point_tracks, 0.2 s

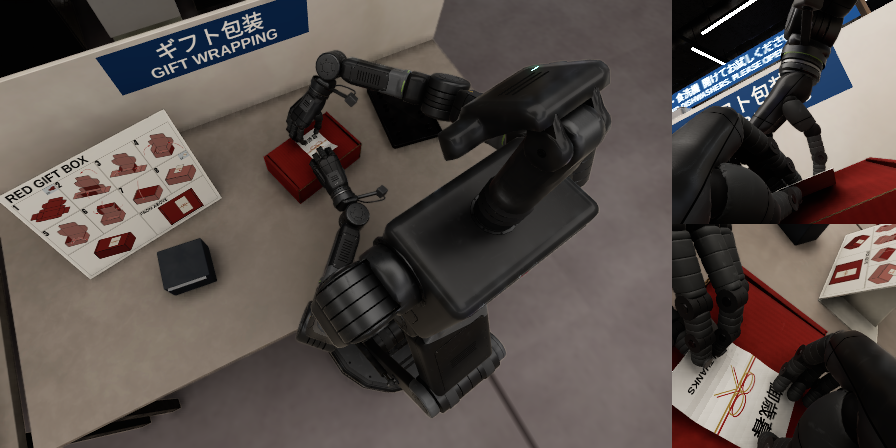R -80 -266 1135, 0 38 92, -77 59 -25, 35, tips 15 21 124, 22 72 125, 4 72 125, -12 73 122, -27 76 109. L -29 -205 1101, -28 -58 77, 35 68 64, 0, tips 15 -40 123, 21 -51 125, 4 -52 125, -12 -47 121, -27 -49 110. Base. Camera 1818, 1 -39 -92
0: (305.3, 107.9, 1.024)
1: (315.4, 129.6, 1.142)
2: (300.9, 139.5, 1.128)
3: (0.015, 0.021, 0.124)
4: (0.022, 0.072, 0.125)
5: (0.004, 0.072, 0.125)
6: (-0.012, 0.073, 0.122)
7: (-0.027, 0.076, 0.109)
10: (336.5, 172.0, 1.009)
11: (326.3, 155.2, 1.108)
12: (323.7, 149.7, 1.095)
13: (0.015, -0.040, 0.123)
14: (0.021, -0.051, 0.125)
15: (0.004, -0.052, 0.125)
16: (-0.012, -0.047, 0.121)
17: (-0.027, -0.049, 0.110)
base: (0.000, 0.000, 0.000)

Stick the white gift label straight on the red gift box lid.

0: (305.8, 109.2, 1.029)
1: (316.0, 130.4, 1.146)
2: (301.3, 140.5, 1.133)
3: (0.015, 0.022, 0.124)
4: (0.022, 0.073, 0.125)
7: (-0.027, 0.075, 0.109)
10: (336.4, 172.1, 1.009)
11: (326.2, 155.3, 1.108)
12: (323.7, 149.8, 1.095)
13: (0.017, -0.049, 0.120)
14: (0.020, -0.044, 0.122)
15: (0.005, -0.046, 0.123)
16: (-0.011, -0.044, 0.120)
